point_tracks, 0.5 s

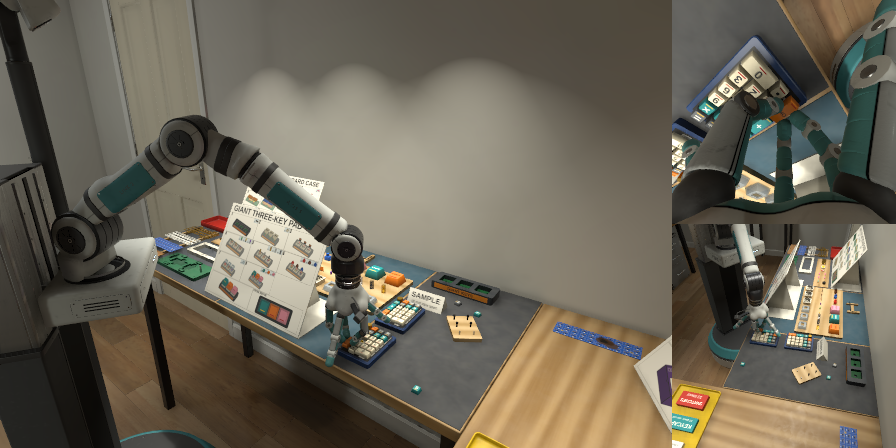R 31 280 998, 2 94 34, -75 -21 63, 14, tips 0 -14 146, 108 -35 134, 9 12 147, -9 13 146, -111 -36 131. Base. Camera 644, -2 -94 -34
0: (347.1, 293.7, 0.957)
1: (352.8, 339.5, 0.987)
2: (342.2, 334.1, 1.008)
3: (0.000, -0.014, 0.146)
4: (0.108, -0.035, 0.134)
5: (0.009, 0.012, 0.147)
6: (-0.009, 0.013, 0.146)
7: (-0.111, -0.036, 0.131)
base: (0.000, 0.000, 0.000)

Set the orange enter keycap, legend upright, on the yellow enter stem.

0: (347.1, 293.8, 0.957)
1: (353.9, 340.1, 0.985)
2: (341.2, 333.7, 1.010)
3: (0.000, -0.020, 0.146)
5: (0.011, 0.015, 0.147)
6: (-0.012, 0.016, 0.146)
